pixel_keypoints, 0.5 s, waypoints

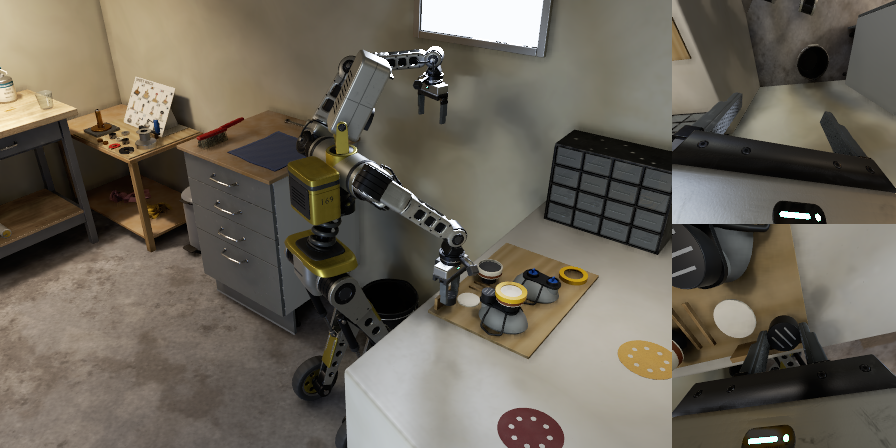R 329 207 1808, 4 87 50, -69 38 -62, 41. L 340 -386 2213, 4 86 50, -51 -42 75, 110. Base. Camera 1160, -4 -86 -50

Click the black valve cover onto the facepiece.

R642518483640565484635579483 L595288500
